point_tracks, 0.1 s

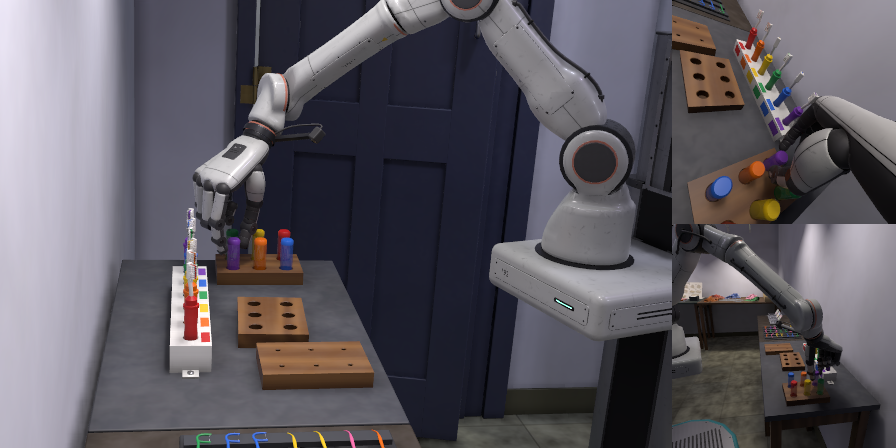R -192 32 1688, -6 96 27, -66 17 -74, 15, tips 22 41 177, 22 93 178, 9 61 106, -14 57 94, -31 55 84. Base. Camera 588, 6 -96 -28
0: (233.6, 177.3, 1.656)
1: (238.8, 238.5, 1.701)
2: (224.9, 241.9, 1.676)
3: (0.022, 0.041, 0.177)
4: (0.022, 0.093, 0.178)
5: (0.009, 0.061, 0.106)
6: (-0.014, 0.057, 0.094)
7: (-0.031, 0.055, 0.084)
base: (0.000, 0.000, 0.000)

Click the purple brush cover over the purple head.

0: (233.9, 178.9, 1.657)
1: (237.8, 240.4, 1.700)
2: (226.4, 243.2, 1.679)
3: (0.021, 0.045, 0.177)
4: (0.022, 0.087, 0.178)
5: (0.009, 0.062, 0.105)
7: (-0.030, 0.056, 0.084)
